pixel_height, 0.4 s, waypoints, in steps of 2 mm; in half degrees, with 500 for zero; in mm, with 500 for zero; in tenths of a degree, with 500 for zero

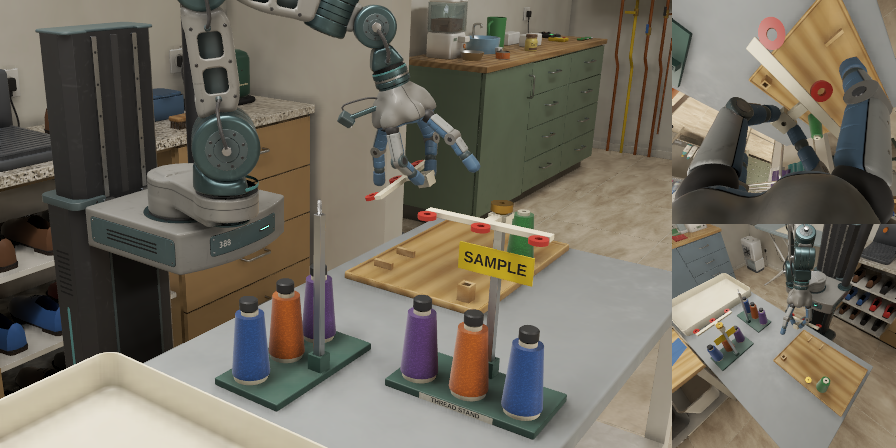R 156 367 1337, 35 94 -3, 56 -18 80, 20, tips 0 -20 156, 98 0 155, 0 19 157, -98 0 155. Base. Camera 1398, 0 33 94, 100 -1 0

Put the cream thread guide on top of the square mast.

R422130564490502472485t500517491i500500500m500472482r500500500 B500500500
